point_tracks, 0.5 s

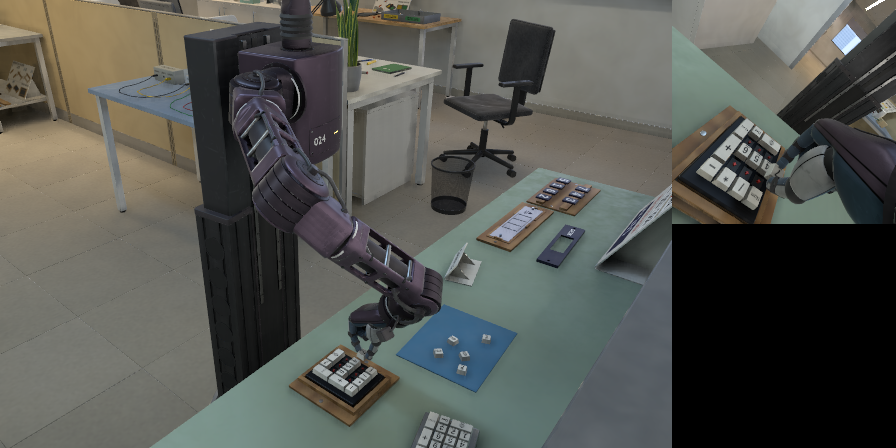R 51 230 1010, -3 87 49, -72 -36 59, 5, tips 13 27 105, 13 52 105, 6 37 59, -8 34 52, -18 34 47. Base. Camera 1502, 1 -88 -47
0: (366.8, 296.1, 0.951)
1: (368.1, 352.6, 1.003)
2: (357.8, 345.9, 1.017)
3: (0.013, 0.027, 0.105)
4: (0.013, 0.052, 0.105)
5: (0.006, 0.037, 0.059)
6: (-0.008, 0.034, 0.052)
7: (-0.018, 0.034, 0.047)
base: (0.000, 0.000, 0.000)

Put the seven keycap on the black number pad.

0: (365.9, 302.6, 0.956)
1: (366.4, 358.0, 1.009)
2: (357.8, 352.8, 1.020)
3: (0.014, 0.031, 0.104)
4: (0.013, 0.049, 0.104)
7: (-0.018, 0.033, 0.048)
